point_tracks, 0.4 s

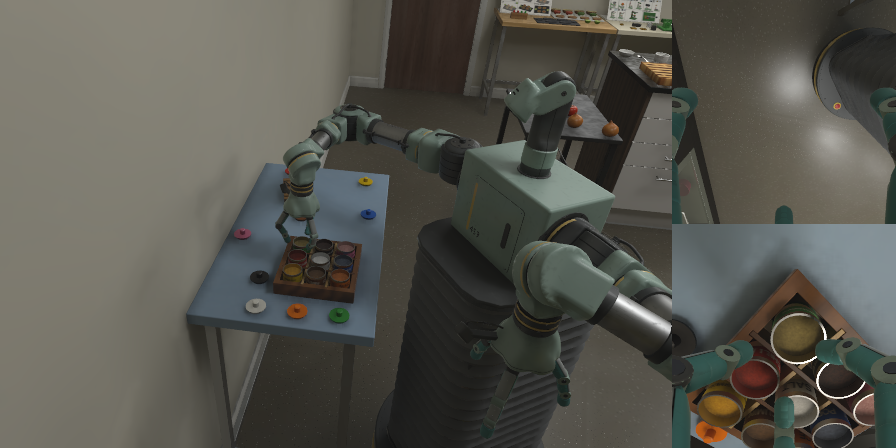R -95 38 1392, -4 82 57, 99 -2 11, 58, tips 0 -37 146, 33 19 146, -32 19 146. L 266 258 779, -4 82 57, -39 -53 75, 142, tips 0 82 147, 71 -41 147, -71 -41 147. Base. Camera 908, 4 -82 -57
0: (300.7, 200.0, 1.324)
1: (286.3, 237.3, 1.387)
2: (314.7, 236.6, 1.396)
3: (0.000, -0.037, 0.146)
4: (0.033, 0.019, 0.146)
5: (-0.032, 0.019, 0.146)
10: (527.7, 336.3, 0.711)
11: (476.4, 352.3, 0.840)
12: (544.7, 435.2, 0.718)
13: (0.000, 0.082, 0.147)
14: (0.071, -0.041, 0.147)
15: (-0.071, -0.041, 0.147)
base: (0.000, 0.000, 0.000)

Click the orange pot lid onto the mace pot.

0: (298.1, 223.0, 1.223)
1: (282.6, 260.7, 1.292)
2: (313.8, 262.7, 1.290)
5: (-0.033, 0.019, 0.146)
10: (527.4, 337.3, 0.710)
11: (476.1, 353.2, 0.839)
12: (544.4, 436.3, 0.718)
